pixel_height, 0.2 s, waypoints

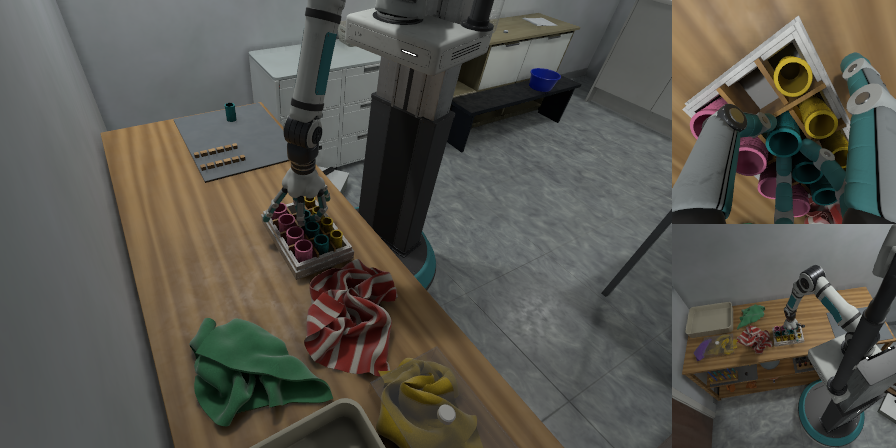R -53 698 783, 0 100 0, 52 0 -85, 37, tips 0 -27 146, 90 -29 145, 15 21 146, -16 22 146, -94 -31 143. Base. Camera 769, 3 68 73, 100 -5 0

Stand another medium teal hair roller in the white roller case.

R303210081500500500510t500495500i513496492m503503500r497504500l490497493 B500500500
